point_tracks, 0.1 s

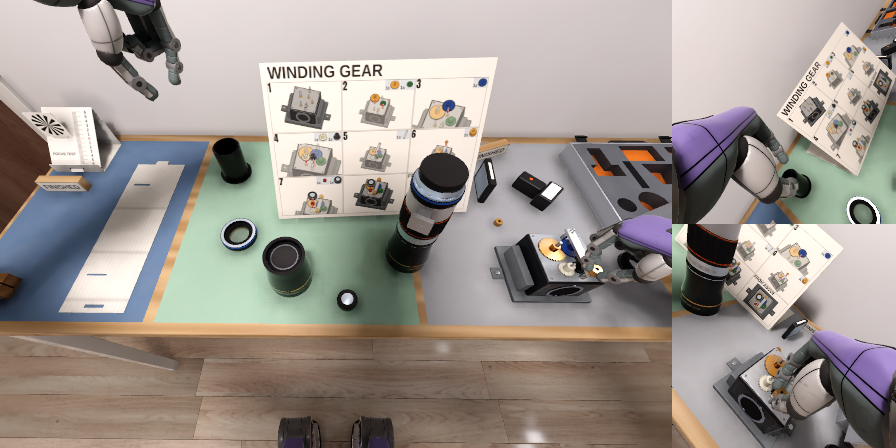R 411 70 437, 0 55 84, -29 -80 52, 6, tips 15 36 124, 24 56 125, 6 58 126, -10 43 56. L -220 -179 352, 0 54 84, -50 73 -47, 11, tips 15 -28 124, 15 -65 126, 6 -44 74, -10 -40 66. Base. Head 0 57. Camera 522, 0 -54 -84
0: (677.5, 226.7, 0.337)
1: (605.6, 275.4, 0.430)
2: (592.6, 260.8, 0.444)
3: (0.015, 0.036, 0.124)
4: (0.024, 0.056, 0.125)
5: (0.006, 0.058, 0.126)
6: (-0.010, 0.043, 0.056)
10: (89.4, -49.7, 0.251)
11: (149.8, 86.4, 0.345)
12: (169.4, 74.2, 0.359)
13: (0.015, -0.028, 0.124)
14: (0.015, -0.065, 0.126)
15: (0.006, -0.044, 0.074)
16: (-0.010, -0.040, 0.066)
base: (0.000, 0.000, 0.000)
head: (0.000, 0.997)

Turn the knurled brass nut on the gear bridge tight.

0: (677.2, 225.7, 0.337)
1: (602.6, 273.1, 0.432)
2: (595.2, 261.3, 0.443)
3: (0.017, 0.054, 0.117)
4: (0.022, 0.050, 0.122)
5: (0.006, 0.049, 0.121)
10: (89.9, -49.8, 0.251)
11: (149.9, 86.4, 0.345)
12: (169.9, 74.0, 0.360)
14: (0.015, -0.065, 0.125)
16: (-0.010, -0.040, 0.065)
head: (0.002, 0.996)
